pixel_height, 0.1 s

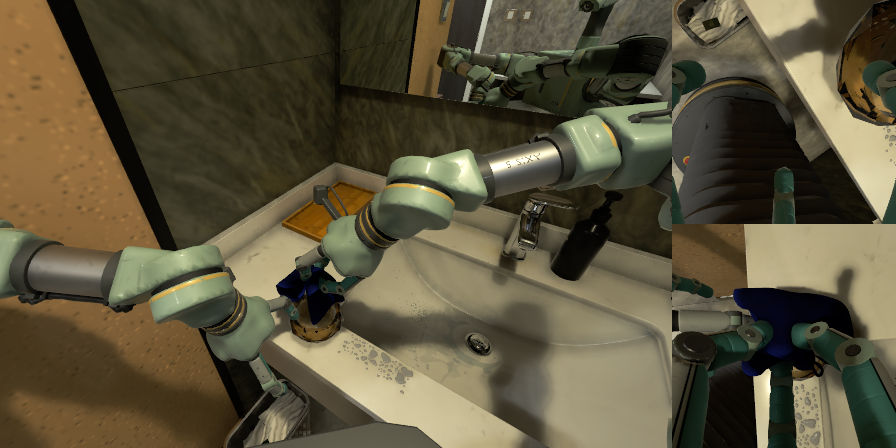R -33 363 350, -54 80 25, 82 43 38, 8, tips 0 -16 146, 9 6 148, -9 3 146. L -115 466 280, 19 95 25, 56 -31 77, 120, tips 0 68 147, 59 -33 147, -59 -34 147. Base. Head -10 36. Camera 502, 0 59 81, 100 0 0

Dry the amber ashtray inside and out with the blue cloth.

R315275138509500501492t500516492i477487484m520491487 L267348035499500500499t500497501i500500500m500500500
